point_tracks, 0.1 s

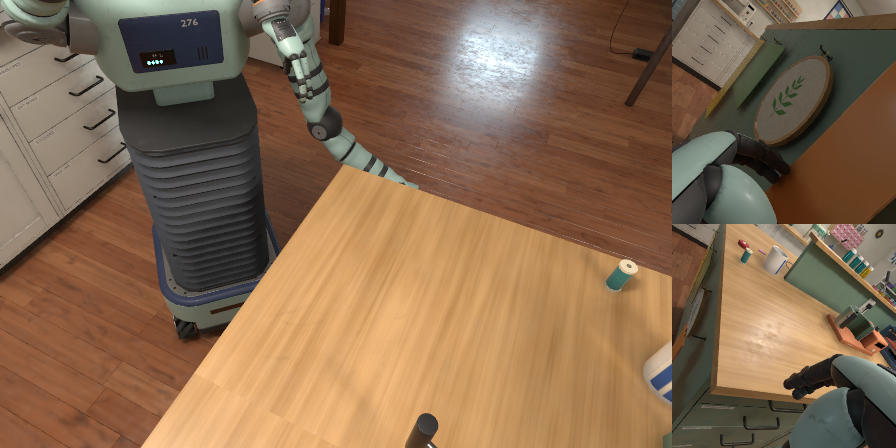R -74 -267 873, 4 66 75, 43 67 -60, 81, tips 13 -10 103, 18 89 104, 3 90 105. L 203 68 1137, -40 71 -58, -91 -35 20, 58, tips 10 -5 105, 18 -75 105, 4 -78 105. Camera 1480, 5 -67 -74
0: (288.4, 18.2, 0.783)
1: (285.8, 68.7, 0.904)
2: (306.3, 94.6, 0.843)
3: (0.013, -0.010, 0.103)
4: (0.018, 0.089, 0.104)
5: (0.003, 0.090, 0.105)
10: (431.3, 216.5, 1.207)
11: (402.6, 245.1, 1.145)
12: (433.0, 256.6, 1.129)
13: (0.010, -0.005, 0.105)
14: (0.018, -0.075, 0.105)
15: (0.004, -0.078, 0.105)

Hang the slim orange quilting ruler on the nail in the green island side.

0: (288.2, 17.9, 0.783)
1: (285.6, 68.5, 0.904)
2: (306.1, 94.3, 0.843)
10: (430.0, 218.4, 1.204)
11: (404.1, 247.6, 1.139)
12: (428.8, 257.1, 1.126)
13: (0.015, -0.037, 0.099)
14: (0.017, -0.051, 0.102)
15: (0.003, -0.070, 0.105)
